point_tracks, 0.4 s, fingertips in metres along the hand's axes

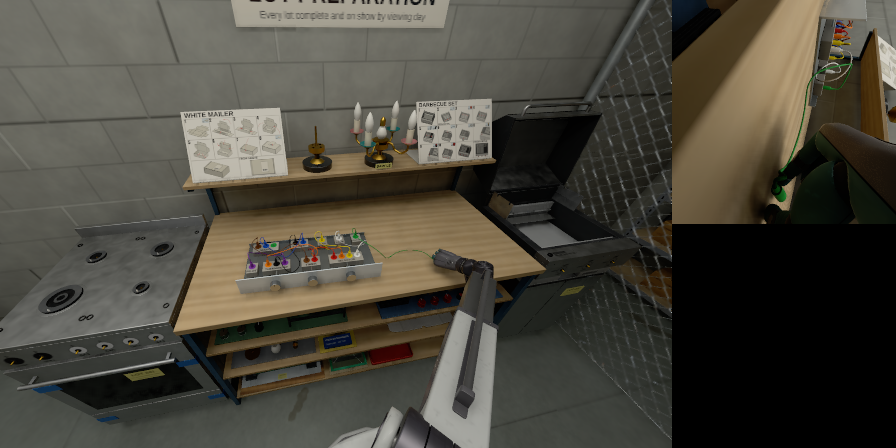R 482 164 1117, 20 -6 98, -96 -19 19, 7, tips 14 29 121, 15 66 123, 6 37 87, -8 31 79, -18 33 70. Base. Camera 826, 0 -79 -61
0: (444.6, 264.0, 1.000)
1: (441.4, 258.8, 1.115)
2: (435.3, 257.6, 1.120)
3 thumb: (0.014, 0.029, 0.121)
4 index: (0.015, 0.066, 0.123)
5 middle: (0.006, 0.037, 0.087)
6 ring: (-0.008, 0.031, 0.079)
7 little: (-0.018, 0.033, 0.070)
base: (0.000, 0.000, 0.000)

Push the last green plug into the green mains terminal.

0: (444.6, 264.4, 1.000)
1: (441.3, 259.2, 1.114)
2: (435.3, 258.0, 1.119)
3 thumb: (0.018, 0.030, 0.122)
5 middle: (0.006, 0.036, 0.087)
6 ring: (-0.009, 0.031, 0.078)
7 little: (-0.018, 0.032, 0.071)
